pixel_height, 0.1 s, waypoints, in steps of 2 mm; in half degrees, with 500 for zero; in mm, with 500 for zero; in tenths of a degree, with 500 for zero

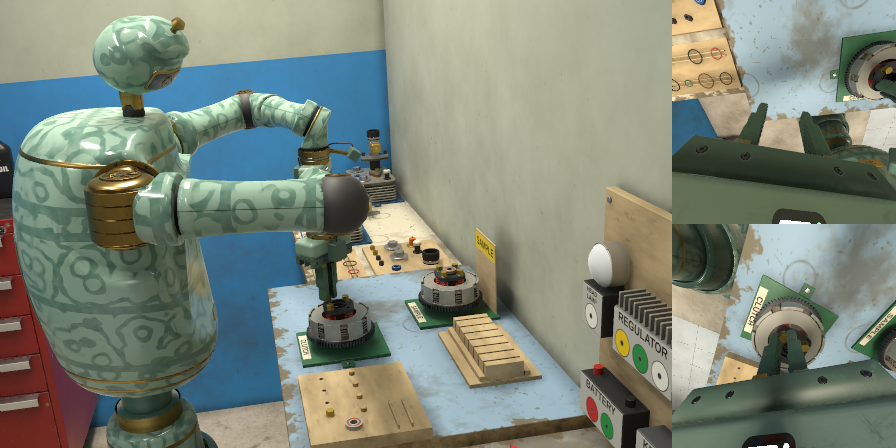R -58 570 1323, 0 100 0, 66 0 75, 11. L -72 475 1527, 0 100 0, -21 0 -98, 45. Base. Camera 1519, -2 31 95, 100 7 0

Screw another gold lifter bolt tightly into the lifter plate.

R326292474500583500496 L318215522 B499500500
